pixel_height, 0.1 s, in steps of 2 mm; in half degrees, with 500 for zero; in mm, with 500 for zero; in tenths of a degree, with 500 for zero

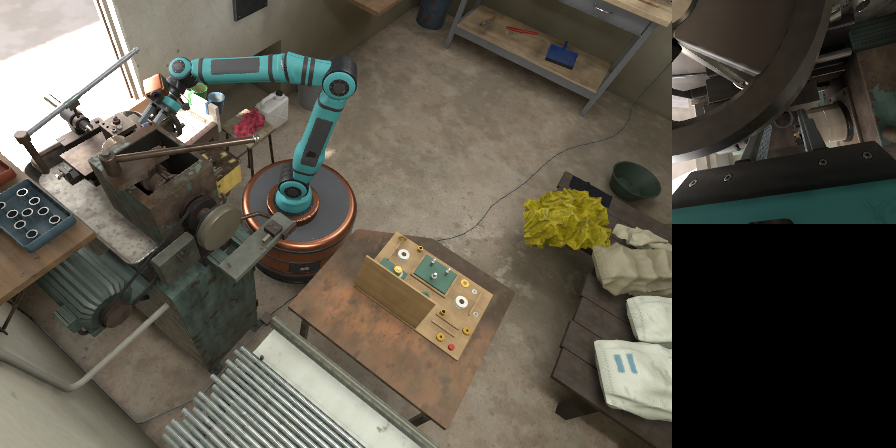R -534 1040 1080, -51 50 -70, 81 0 -59, 38. Base. Camera 2077, 10 82 56, 99 -13 0

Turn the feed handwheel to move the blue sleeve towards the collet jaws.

R146123519500500500500 B500500500
